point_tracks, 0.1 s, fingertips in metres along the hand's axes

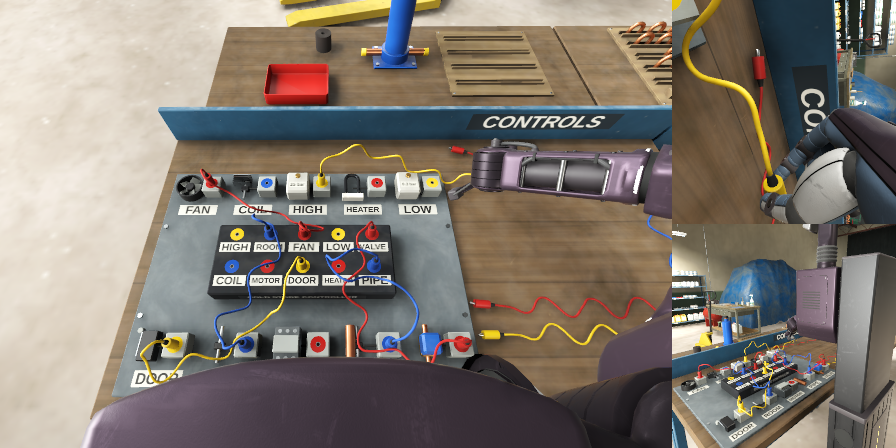R 355 -103 658, 63 38 68, 3 -88 47, 4, tips 12 27 104, 13 51 105, 6 38 53, -8 35 48, -18 35 43. Base. Head 0 62. Camera 608, 0 -47 -88
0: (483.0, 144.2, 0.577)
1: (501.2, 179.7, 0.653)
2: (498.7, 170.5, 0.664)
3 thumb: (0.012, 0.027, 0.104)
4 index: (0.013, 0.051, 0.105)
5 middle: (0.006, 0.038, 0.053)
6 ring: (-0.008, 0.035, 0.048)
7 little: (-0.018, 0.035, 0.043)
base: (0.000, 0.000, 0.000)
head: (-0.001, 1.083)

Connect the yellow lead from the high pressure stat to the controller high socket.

0: (485.8, 132.5, 0.548)
1: (502.8, 171.0, 0.626)
2: (500.4, 163.3, 0.636)
3 thumb: (0.013, 0.039, 0.100)
4 index: (0.015, 0.040, 0.101)
5 middle: (0.006, 0.037, 0.053)
6 ring: (-0.009, 0.035, 0.047)
head: (0.002, 1.082)
